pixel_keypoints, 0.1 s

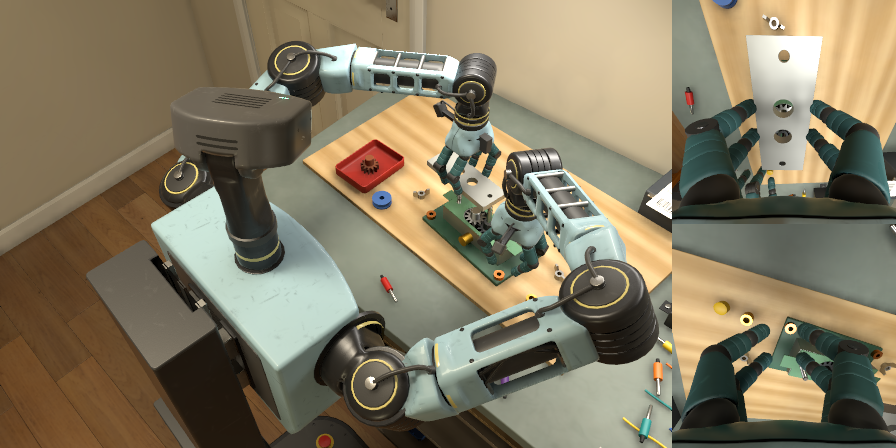R 308 59 1153, 4 63 77, -82 -43 39, 28, tips 19 -22 131, 19 22 131, -19 22 131, -19 -22 131. L 249 -94 1238, 8 66 75, 82 -47 33, 52, tips 19 33 130, 19 -35 131, -19 -35 131, -19 33 131. Base. Camera 1033, -9 -66 -75

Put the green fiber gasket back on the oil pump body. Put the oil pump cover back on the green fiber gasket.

R687507494687582492662556498t500500501i500500500m500501500r500500500 L647371479654432479631453482t500484497i500526494m500525494r500475494 B500500500
